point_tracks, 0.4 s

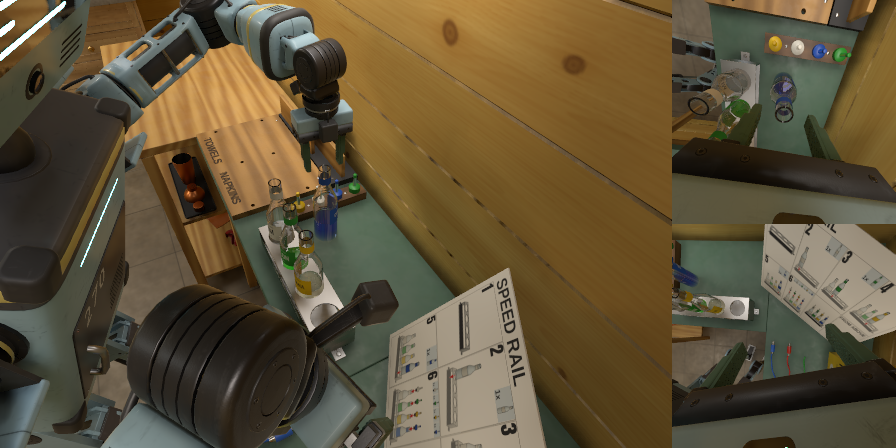R 2 160 385, 30 41 86, 69 53 -50, 110. L -26 -133 803, 1 68 73, 93 -27 25, 61. Base. Camera 1578, 1 -68 -73
0: (288.0, 372.4, 0.282)
1: (295.7, 337.3, 0.417)
2: (384.7, 432.4, 0.353)
10: (320.6, 109.2, 0.715)
11: (340.2, 156.0, 0.813)
12: (304.5, 164.8, 0.793)
base: (0.000, 0.000, 0.000)

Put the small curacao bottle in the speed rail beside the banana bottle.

0: (288.5, 372.5, 0.282)
1: (296.0, 337.4, 0.417)
2: (385.1, 432.4, 0.353)
10: (321.9, 127.1, 0.742)
11: (340.8, 170.4, 0.839)
12: (306.2, 179.3, 0.820)
